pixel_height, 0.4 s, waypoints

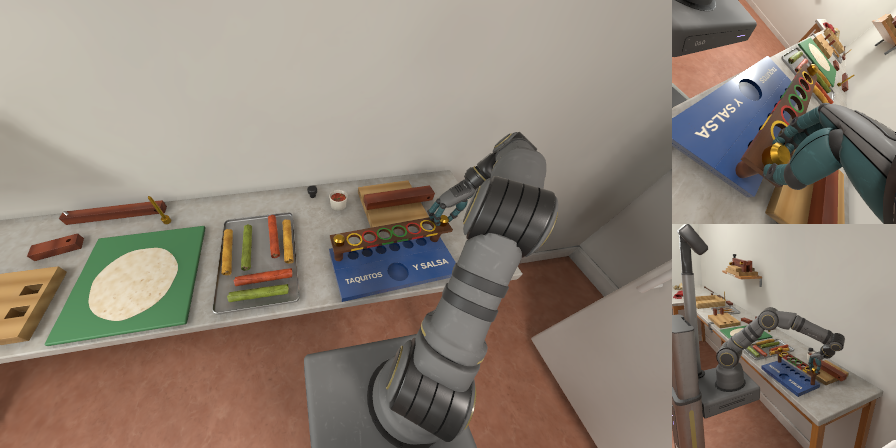R 280 523 453, 0 100 -1, -99 0 -17, 20, tips 11 21 104, 18 54 105, 3 53 105. Base. Head -10 50. Camera 630, 0 77 64, 100 0 0

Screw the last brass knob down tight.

R442219107500608500485t503518495i499487496m500494498 B500500500 E500500
